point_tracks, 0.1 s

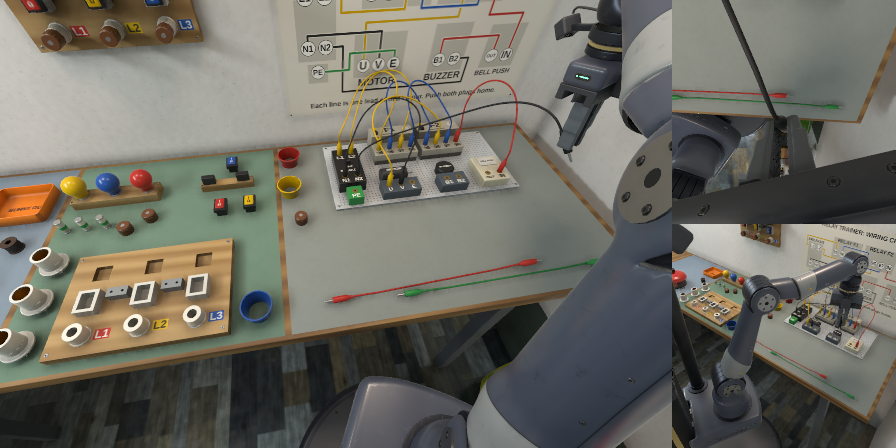R 368 -134 479, 9 71 70, 84 -42 33, 10. Base. Head 20 52. Camera 545, 0 -62 -79
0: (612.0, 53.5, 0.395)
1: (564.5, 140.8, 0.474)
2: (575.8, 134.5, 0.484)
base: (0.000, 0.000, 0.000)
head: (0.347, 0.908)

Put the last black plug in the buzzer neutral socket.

0: (607.7, 39.6, 0.395)
1: (549.3, 121.9, 0.488)
2: (558.2, 118.7, 0.493)
